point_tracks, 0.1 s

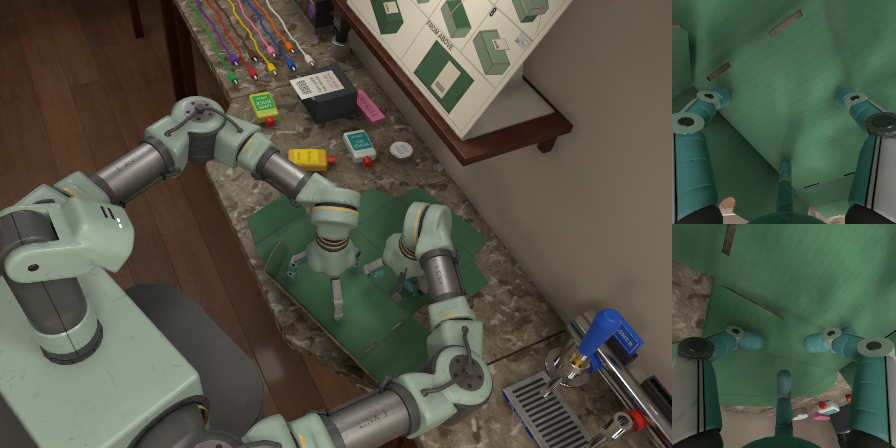R 118 99 1289, -15 40 90, -66 -72 20, 48, tips 0 -33 135, 27 16 133, -27 16 132. L -17 122 1269, -7 63 78, 73 -50 47, 127, tips 0 70 146, 62 -36 146, -64 -35 146. Base. Camera 1075, 7 -63 -77
0: (409.0, 250.8, 1.181)
1: (405.2, 284.7, 1.283)
2: (382.1, 259.8, 1.296)
3: (0.000, -0.033, 0.135)
4: (0.027, 0.016, 0.133)
5: (-0.027, 0.016, 0.132)
10: (330.3, 248.6, 1.176)
11: (352.9, 265.0, 1.303)
12: (298.6, 305.6, 1.234)
13: (0.000, 0.070, 0.146)
14: (0.062, -0.036, 0.146)
15: (-0.064, -0.035, 0.146)
base: (0.000, 0.000, 0.000)

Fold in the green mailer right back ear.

0: (408.7, 251.8, 1.184)
1: (404.9, 285.6, 1.286)
2: (381.7, 260.4, 1.300)
4: (0.028, 0.016, 0.133)
5: (-0.028, 0.016, 0.133)
10: (328.9, 253.3, 1.187)
11: (348.7, 271.2, 1.311)
12: (300.1, 307.3, 1.249)
13: (0.000, 0.070, 0.147)
14: (0.056, -0.032, 0.148)
15: (-0.055, -0.034, 0.148)
